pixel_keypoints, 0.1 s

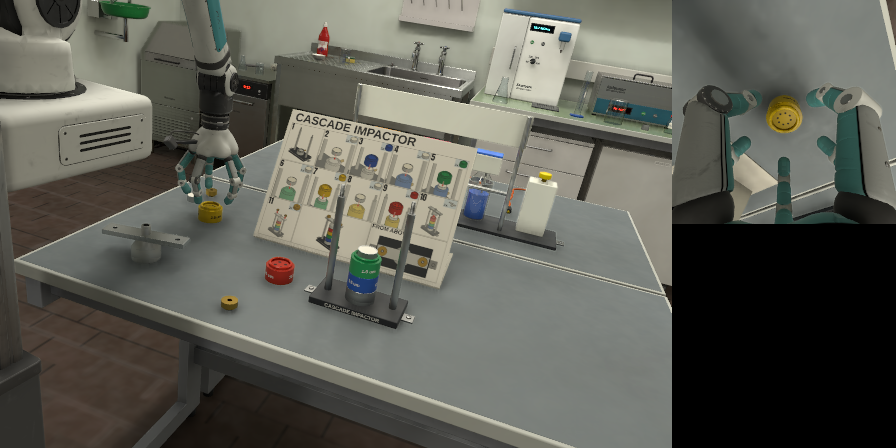R -283 -75 1257, -14 91 38, 32 -32 89, 91, tips 0 -54 146, 51 -16 146, 32 43 146, -32 44 146, -51 -17 146. Base. Camera 522, 14 -91 -38

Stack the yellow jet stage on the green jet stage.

R378378502363464505387445500t500503500i497501500m498498500r502497500l503501500
